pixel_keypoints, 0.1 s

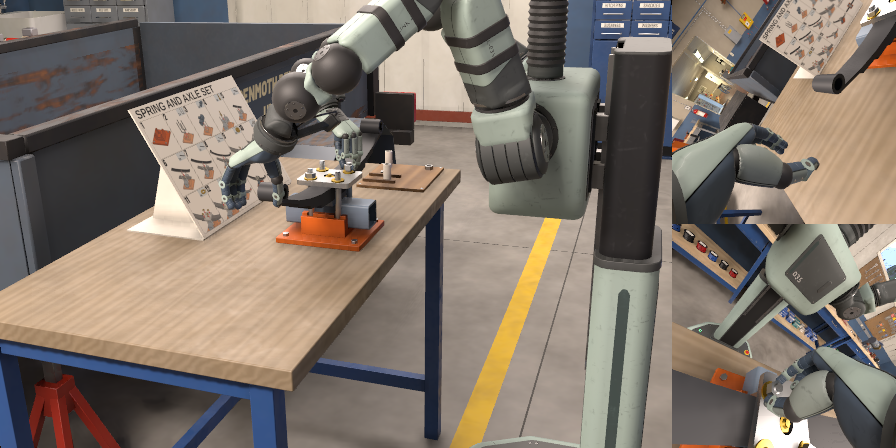R 26 -122 1653, 6 95 31, 66 19 -72, 9, tips 13 24 104, 13 55 105, 5 36 63, -8 34 55. L -120 -32 1255, 3 94 34, 82 17 -55, 40, tips 37 -22 103, 17 -75 105, 6 -75 107, -11 -74 102. Base. Camera 1388, -3 -94 -34

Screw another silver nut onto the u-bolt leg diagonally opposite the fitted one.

R508323500508408499514410501t500504500i500497500m500500500r500500500 L417355500436471501408463499t500500500i500501500m500501500r500499500 B500500500
